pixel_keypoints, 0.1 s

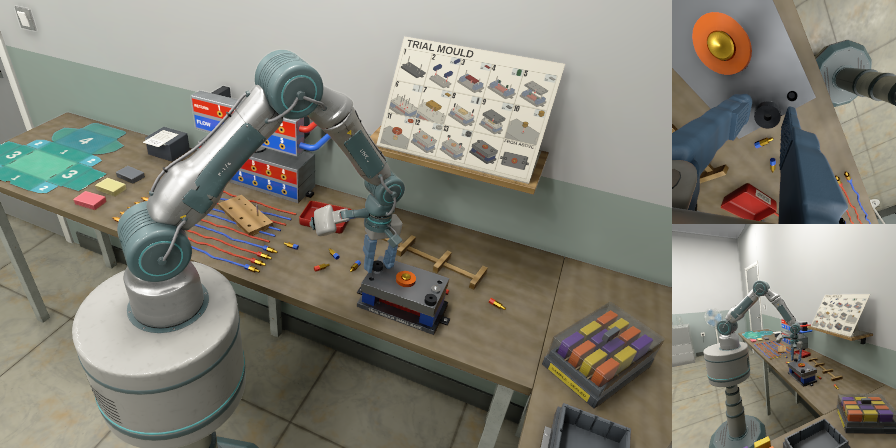R 91 111 1426, -10 81 57, -95 10 -30, 41. Camera 1059, 2 -80 -60

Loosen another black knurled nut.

R539505503544560498522554515
